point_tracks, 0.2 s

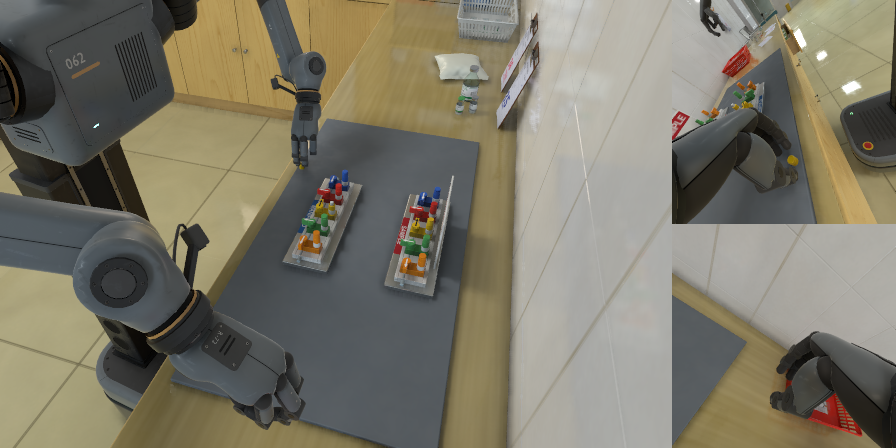R -83 195 526, 1 72 69, 93 25 -28, 28, tips 17 24 123, 25 68 125, 6 69 124, -13 40 67. L -90 -179 1218, -1 72 69, 3 -69 72, 28, tips 16 -25 124, 26 -69 125, 6 -69 124, -13 -40 67. Base. Camera 755, 0 -72 -69
0: (247.3, 336.0, 0.443)
1: (243.9, 387.2, 0.533)
2: (280.9, 402.0, 0.520)
3: (0.017, 0.024, 0.123)
4: (0.025, 0.068, 0.125)
5: (0.006, 0.069, 0.124)
6: (-0.013, 0.040, 0.067)
10: (298.7, 114.7, 1.135)
11: (301.5, 149.8, 1.235)
12: (300.0, 160.4, 1.200)
13: (0.016, -0.025, 0.124)
14: (0.026, -0.069, 0.125)
15: (0.006, -0.069, 0.124)
16: (-0.013, -0.040, 0.067)
base: (0.000, 0.000, 0.000)

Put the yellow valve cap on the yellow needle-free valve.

0: (247.4, 336.1, 0.443)
1: (243.9, 387.3, 0.533)
2: (281.1, 402.1, 0.520)
6: (-0.013, 0.040, 0.066)
10: (298.1, 119.0, 1.141)
11: (301.4, 154.0, 1.240)
12: (299.9, 164.2, 1.207)
13: (0.017, -0.027, 0.124)
14: (0.026, -0.067, 0.125)
15: (0.006, -0.069, 0.125)
